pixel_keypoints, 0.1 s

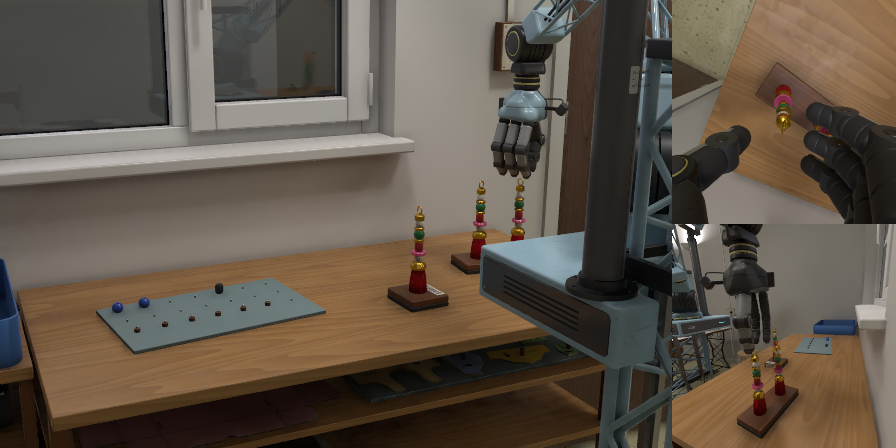R 430 -136 1999, -1 97 26, -65 19 -74, 53, tips 0 -46 176, 30 30 178, 0 30 178, -30 30 178. Base. Camera 629, 0 -97 -26

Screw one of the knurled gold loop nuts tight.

R686335500688410499678415502t500512500i500497500m500497500r500497500 B500500500
